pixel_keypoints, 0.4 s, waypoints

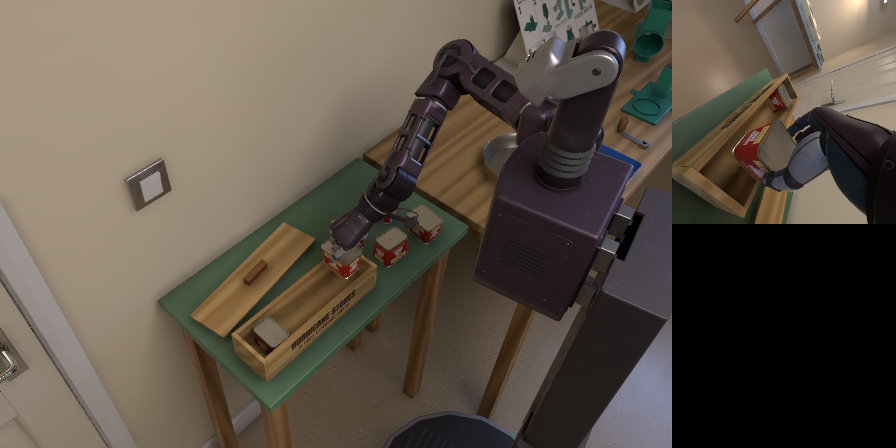R 14 58 1332, -27 45 85, -68 53 -50, 34, tips 13 8 105, 13 70 105, 5 38 53, -9 36 47, -19 35 43. Base. Camera 2039, 0 -68 -74

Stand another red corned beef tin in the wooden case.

R521515515512544511500559517t501521497i502478497m500500501r500500500l500500500 B500500500
